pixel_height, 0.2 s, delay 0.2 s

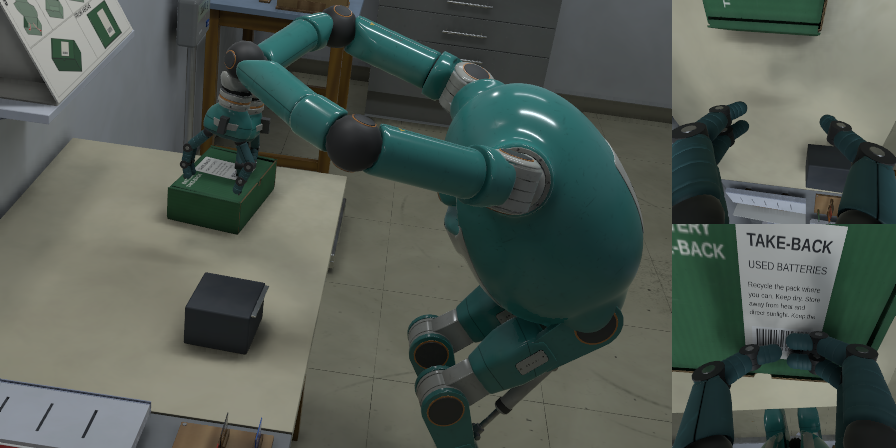R -100 902 1909, -1 100 0, 12 0 99, 4, tips 0 -11 129, 12 10 130, -12 10 130. L -143 813 1689, -18 98 -10, 96 15 -25, 80, tips 0 49 145, 12 -48 147, -12 -48 146. Base. Camera 972, 5 46 88, 99 -11 0

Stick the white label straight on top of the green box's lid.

R243169079500500500505t500495500i500505500m500505500 L213177158500500500499t500500500i500500500m500500500
